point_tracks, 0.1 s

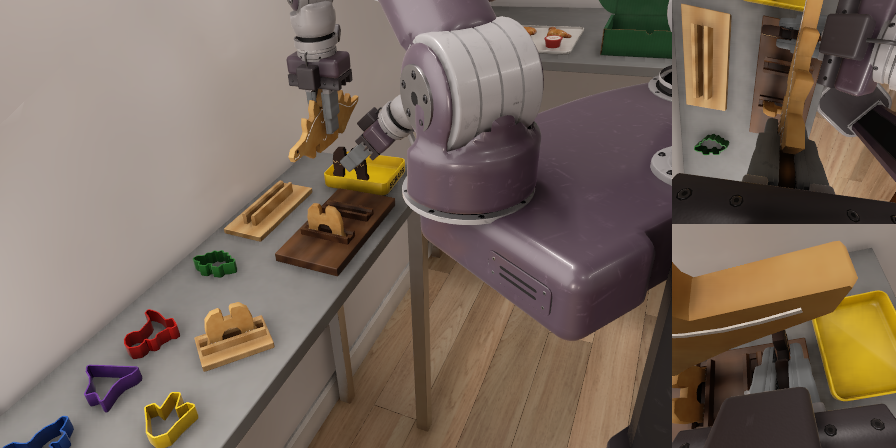R 31 -125 1151, -57 44 70, 47 -53 71, 14. L -18 -173 1015, 10 83 55, 88 19 -44, 15. Base. Camera 630, -10 -83 -54
0: (389.4, 125.3, 1.067)
1: (346.8, 163.2, 1.138)
2: (354.6, 155.4, 1.163)
10: (316.6, 54.4, 0.949)
11: (333.4, 124.1, 1.007)
12: (316.0, 121.9, 1.022)
base: (0.000, 0.000, 0.000)

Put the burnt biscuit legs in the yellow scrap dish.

0: (394.8, 114.5, 1.108)
1: (353.5, 151.8, 1.179)
2: (360.1, 145.1, 1.202)
10: (316.7, 54.2, 0.949)
11: (332.7, 123.9, 1.008)
12: (316.8, 121.8, 1.022)
